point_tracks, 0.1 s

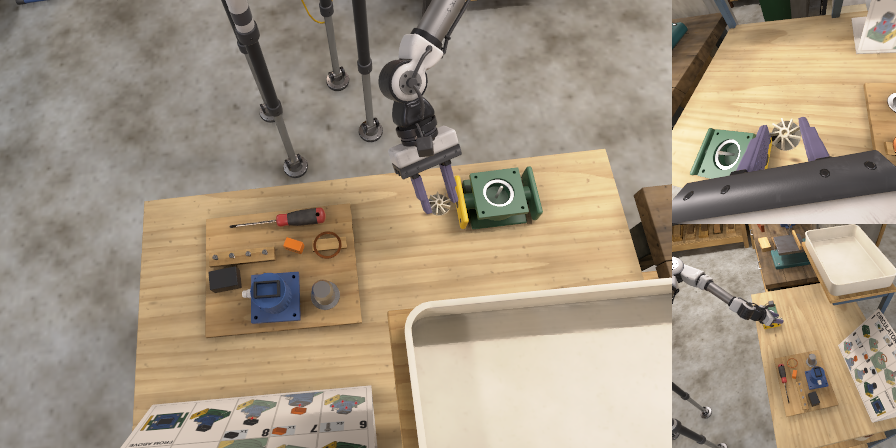R 186 -42 909, 35 85 39, -92 39 -5, 41. Base. Camera 995, -9 -33 -94
0: (419.5, 138.4, 0.862)
1: (453.7, 193.1, 0.910)
2: (423.0, 206.3, 0.907)
base: (0.000, 0.000, 0.000)

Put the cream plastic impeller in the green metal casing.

0: (450.3, 125.4, 0.867)
1: (471.8, 185.2, 0.914)
2: (460.9, 189.6, 0.913)
